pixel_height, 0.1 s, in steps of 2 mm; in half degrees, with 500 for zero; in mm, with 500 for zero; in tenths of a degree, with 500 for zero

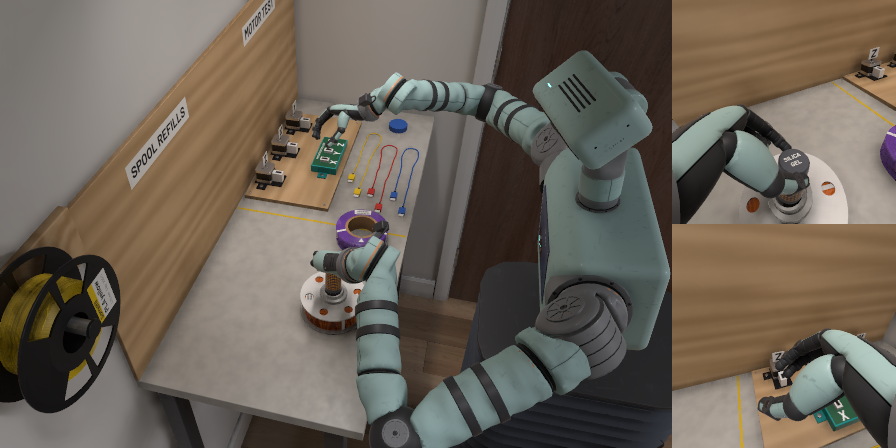R -28 787 1132, -56 71 -43, -61 0 79, 34, tips 12 15 105, 18 62 105, 4 63 105. L -5 869 802, 10 83 55, 99 -1 -17, 18, tips 12 -16 104, 12 -56 105, 6 -38 53. Base. Camera 1839, 0 68 73, 100 0 0

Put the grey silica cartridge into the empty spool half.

R322137526500500500501t500499499i500500500m500500500 L331267484507500499485t501489498i502510498m500500500 B500500500
